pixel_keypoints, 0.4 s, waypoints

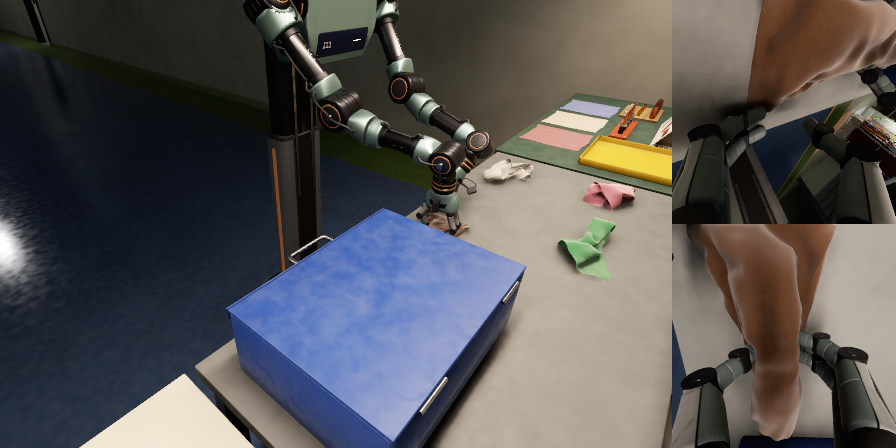R 285 27 1099, 7 79 61, 80 33 -51, 38, tips 0 -35 145, 12 20 147, -12 20 147. L 285 -56 1220, -61 77 20, -41 -9 -91, 40, tips 0 29 145, 12 -27 146, -12 -28 146. Base. Camera 1458, 0 -84 -54

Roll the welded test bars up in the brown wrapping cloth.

R605459499594508496608516503t500533488i500473488m500473488 L615426501586469498590473505t500500500i500499500m500500500 B500500500
